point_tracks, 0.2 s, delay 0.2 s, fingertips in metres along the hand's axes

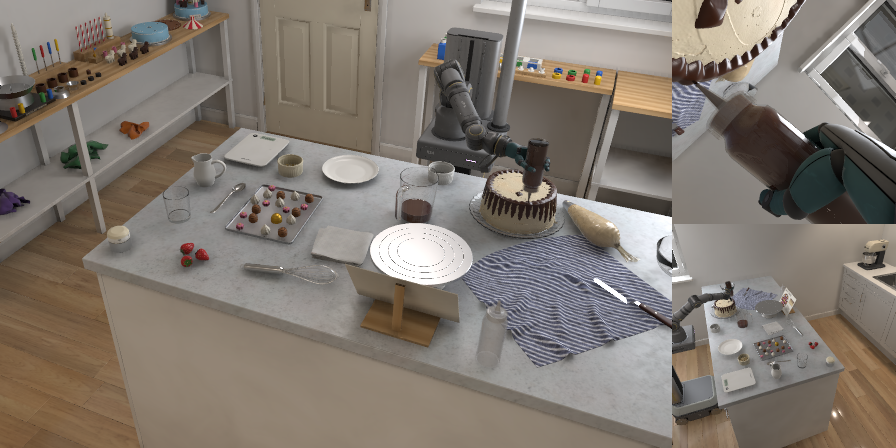R 578 -158 1857, 28 58 -76, 96 -15 24, 30, tips 13 18 104, 17 65 105, 4 56 105. Base. Camera 1162, 1 -82 -57
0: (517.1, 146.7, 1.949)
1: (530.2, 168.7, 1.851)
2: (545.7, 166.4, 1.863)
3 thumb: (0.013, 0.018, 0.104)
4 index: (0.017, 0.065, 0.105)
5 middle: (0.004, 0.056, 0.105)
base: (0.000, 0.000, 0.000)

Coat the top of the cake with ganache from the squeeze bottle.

0: (511.1, 146.2, 1.950)
1: (526.1, 167.9, 1.855)
2: (537.1, 166.3, 1.863)
3 thumb: (0.013, 0.025, 0.103)
4 index: (0.017, 0.062, 0.105)
5 middle: (0.004, 0.054, 0.104)
